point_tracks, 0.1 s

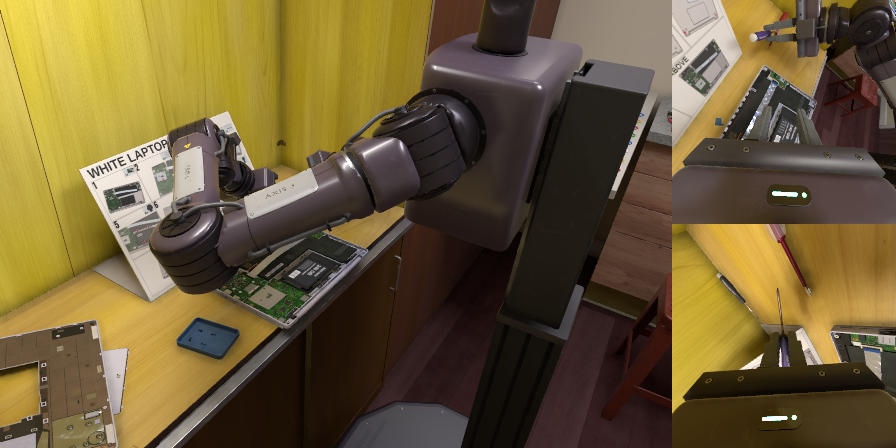R -98 -87 1361, -72 40 57, 30 92 -25, 12. L -135 -45 1121, 41 29 86, 91 -19 -37, 36. Base. Camera 1501, 5 -84 -54
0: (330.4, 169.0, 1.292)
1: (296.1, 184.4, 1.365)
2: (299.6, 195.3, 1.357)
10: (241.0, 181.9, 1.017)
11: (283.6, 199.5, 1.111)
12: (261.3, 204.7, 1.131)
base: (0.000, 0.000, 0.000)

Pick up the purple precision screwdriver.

0: (337.3, 177.8, 1.267)
1: (299.0, 188.0, 1.335)
2: (300.7, 197.9, 1.328)
10: (242.3, 174.6, 1.046)
11: (285.8, 189.3, 1.137)
12: (264.6, 192.7, 1.162)
